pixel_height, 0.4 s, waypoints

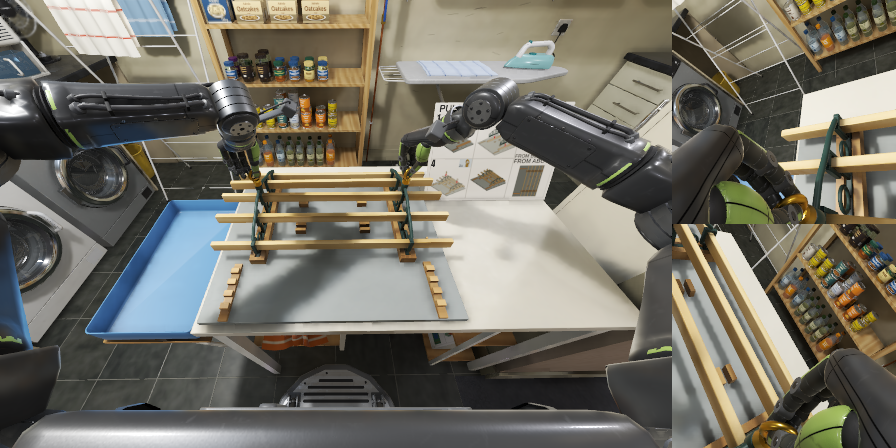R 187 356 474, 0 100 -1, -57 0 82, 0, tips 15 42 123, 20 53 125, 5 57 125, -13 50 122, -28 52 109. L -209 355 469, 0 100 -2, 53 -1 -85, 0, tips 16 -42 123, 21 -56 125, 4 -53 125, -13 -50 122, -27 -52 109. Base. Head 0 50. Camera 546, 0 77 64, 100 0 0

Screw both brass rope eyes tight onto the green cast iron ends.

R407169192500587501500t503521490i499486494m500491496r500500500l500500500 L253171193500583498500t502477489i499517493m500507497r500499500l500500500 B500500500
